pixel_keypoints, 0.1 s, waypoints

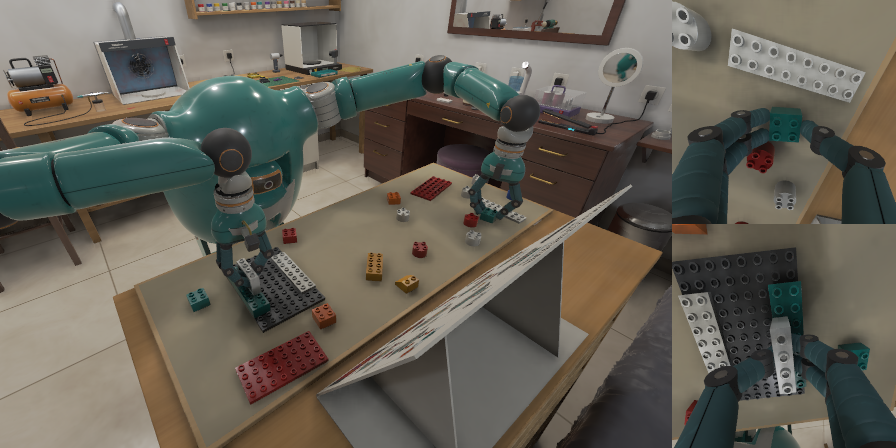R -161 94 631, 0 85 53, -84 29 -45, 0, tips 0 -7 144, 12 5 146, -12 6 146. L 377 -35 839, 0 82 57, 77 37 -53, 29, tips 0 25 145, 12 -21 147, -12 -22 147. Base. Camera 1334, -2 -83 -56

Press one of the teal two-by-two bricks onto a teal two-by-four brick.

R404504514418582514408588514t500525485i500478488m500481490 L668399485660472491648465481t500472487i500522492m500521492 B500500500
